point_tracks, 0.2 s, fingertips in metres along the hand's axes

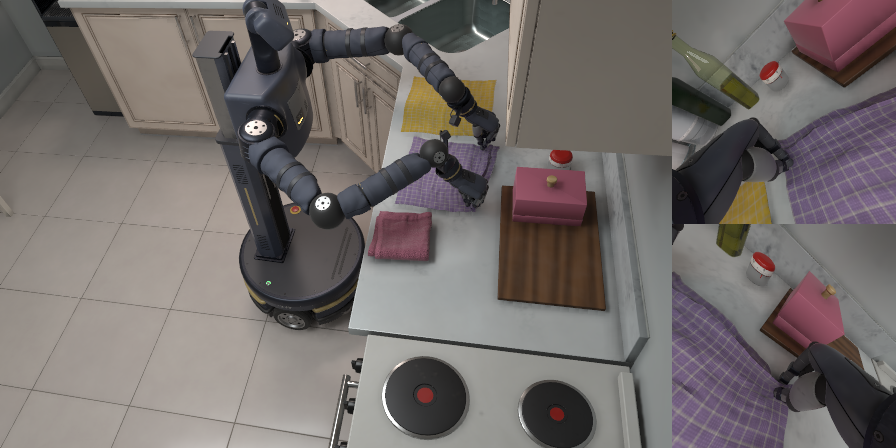R 380 -59 1650, 12 64 76, 97 9 -23, 0, tips 14 38 125, 18 50 125, 6 45 63, -10 43 56, -22 42 51. L 445 -234 1783, 10 63 77, -97 -10 21, 0, tips 8 -45 124, 18 -45 124, 6 -45 63, -10 -43 57, -22 -41 51. Base. Camera 2196, -11 -63 -77
0: (473.4, 171.5, 1.558)
1: (467.5, 201.4, 1.652)
2: (474.8, 202.0, 1.647)
3 thumb: (0.014, 0.038, 0.125)
4 index: (0.018, 0.050, 0.125)
5 middle: (0.006, 0.045, 0.063)
6 ring: (-0.010, 0.043, 0.056)
7 little: (-0.022, 0.042, 0.051)
10: (486.1, 114.9, 1.690)
11: (479.0, 145.3, 1.785)
12: (485.8, 145.8, 1.781)
13 thumb: (0.008, -0.045, 0.124)
14 index: (0.018, -0.045, 0.124)
15 middle: (0.006, -0.045, 0.063)
16 ring: (-0.010, -0.043, 0.057)
17 little: (-0.022, -0.041, 0.051)
base: (0.000, 0.000, 0.000)

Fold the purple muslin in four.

0: (473.6, 173.4, 1.562)
1: (467.5, 203.2, 1.656)
2: (474.8, 203.8, 1.651)
3 thumb: (0.017, 0.062, 0.115)
4 index: (0.021, 0.027, 0.115)
5 middle: (0.006, 0.044, 0.063)
7 little: (-0.022, 0.041, 0.051)
10: (486.9, 113.4, 1.684)
11: (476.0, 143.6, 1.781)
12: (490.0, 144.6, 1.773)
13 thumb: (0.015, -0.018, 0.125)
14 index: (0.015, -0.076, 0.127)
15 middle: (0.006, -0.044, 0.070)
16 ring: (-0.010, -0.041, 0.062)
17 little: (-0.022, -0.040, 0.056)
